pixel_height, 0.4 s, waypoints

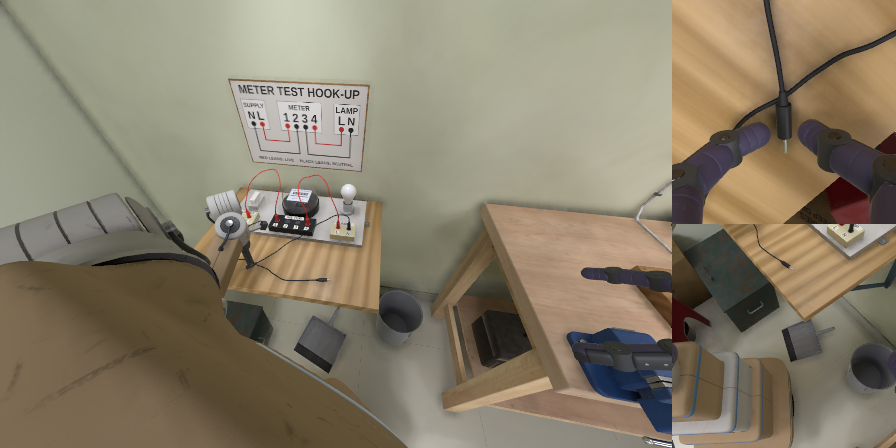R 295 248 111, -58 68 44, 71 16 69, 126, tips 0 -74 146, 0 74 147. L -285 601 432, -3 100 4, 53 5 -85, 16, tips 0 17 146, 0 -16 147. Base. Camera 647, 0 71 70, 100 0 0

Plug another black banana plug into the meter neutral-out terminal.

R595306399500500500500 L249263015493500500501t500500500i500500500 B500500500
